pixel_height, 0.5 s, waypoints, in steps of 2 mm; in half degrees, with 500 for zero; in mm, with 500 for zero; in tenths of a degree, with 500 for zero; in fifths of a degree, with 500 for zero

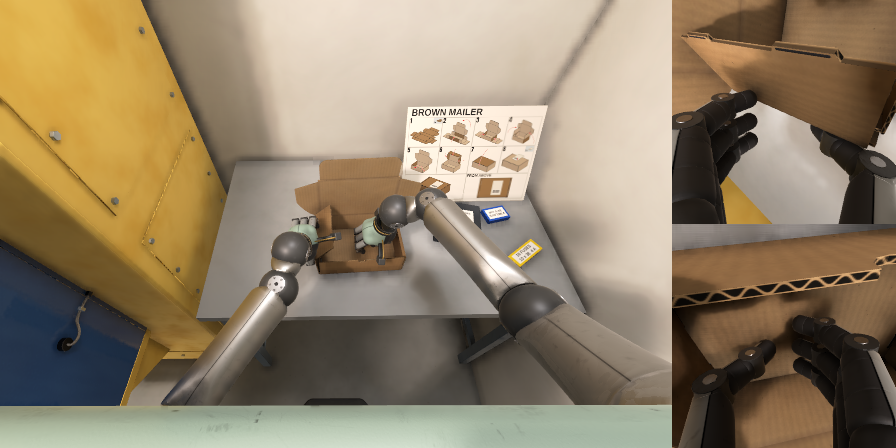R 98 769 481, -17 96 23, -98 -16 -8, 14, tips 0 -17 145, 23 17 147, 0 15 147, -23 15 147. L -71 706 456, 8 78 62, 14 61 -78, 50, tips 0 35 145, 23 -33 147, 0 -33 147, -23 -33 147. Base. Head 0 54. Camera 1644, 0 81 58, 100 0 0

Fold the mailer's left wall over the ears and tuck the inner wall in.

R369246429500500498503t500497501i500489497m500500500r500500500 L316237467500525530501t500500500i500501500m500500500r500500500 B500500500 E499500
